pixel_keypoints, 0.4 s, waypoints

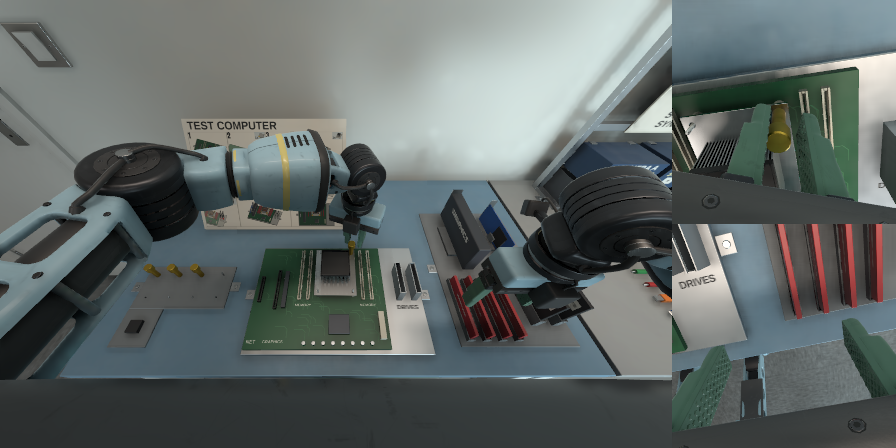R 271 124 375, 0 64 77, 100 -1 0, 84. L 45 39 555, 0 64 76, 93 28 -24, 22. Base. Head 0 50. Camera 525, 0 -64 -77

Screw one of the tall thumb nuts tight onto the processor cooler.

R711554499 L517477485521531489508524486 B500500500 E500500
